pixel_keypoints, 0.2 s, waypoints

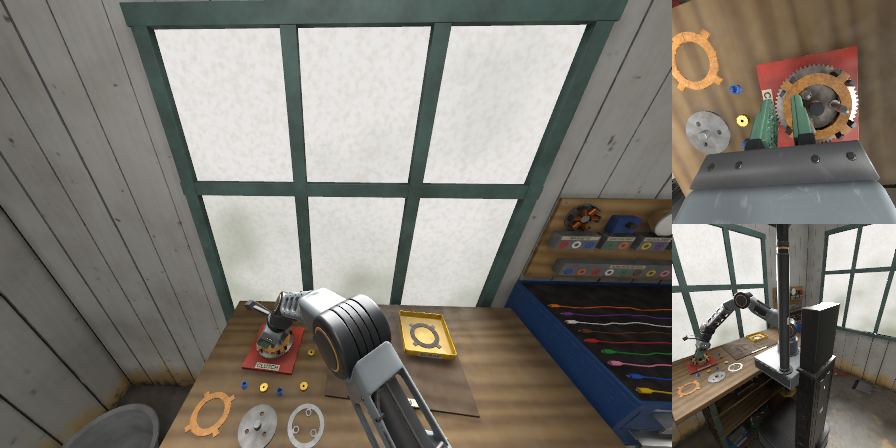R -230 376 732, -50 74 45, 12 -46 88, 20. Base. Camera 771, 0 -89 -46

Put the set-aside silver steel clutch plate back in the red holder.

R445638472428676475433660476 B500500500
